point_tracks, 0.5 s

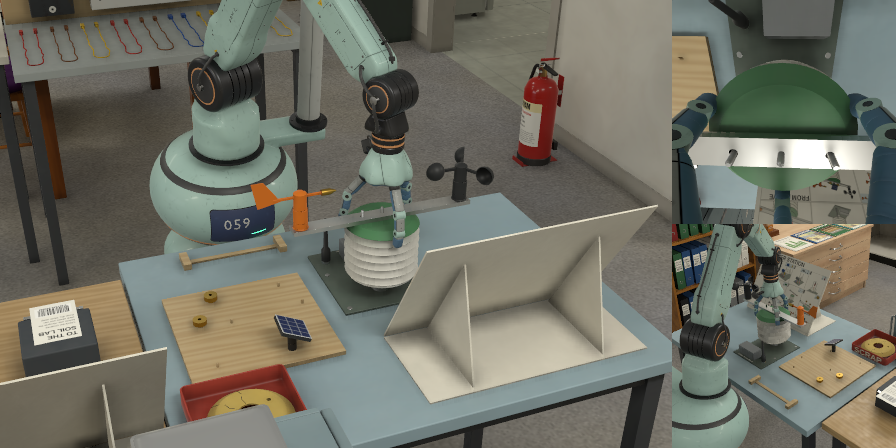R 87 -5 1691, -3 87 49, 99 10 -12, 128, tips 0 -75 147, 62 34 147, -61 33 147. Base. Camera 979, 0 -87 -49
0: (385.6, 161.9, 1.632)
1: (342.6, 216.6, 1.700)
2: (421.9, 224.5, 1.682)
3: (0.000, -0.075, 0.147)
4: (0.062, 0.034, 0.147)
5: (-0.061, 0.033, 0.147)
base: (0.000, 0.000, 0.000)

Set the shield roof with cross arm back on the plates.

0: (385.5, 162.3, 1.633)
1: (338.8, 216.6, 1.701)
2: (425.8, 225.3, 1.681)
3: (0.000, -0.081, 0.147)
4: (0.069, 0.039, 0.147)
5: (-0.069, 0.040, 0.147)
